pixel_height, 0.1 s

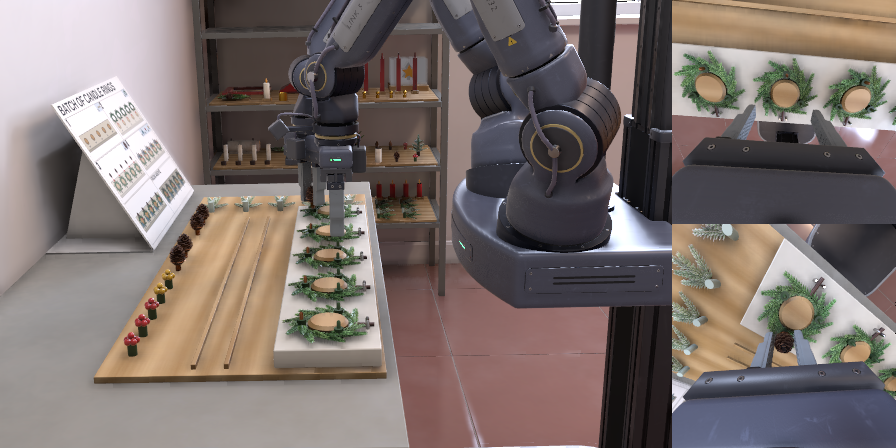R -52 389 1480, 0 100 0, 62 0 -78, 29. L -5 359 1219, 0 100 0, 1 0 100, 80. Base. Camera 459, -1 29 96, 100 2 0

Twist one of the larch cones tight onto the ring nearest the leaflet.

R312196069500500500510 L336219101500500500500 B500500500
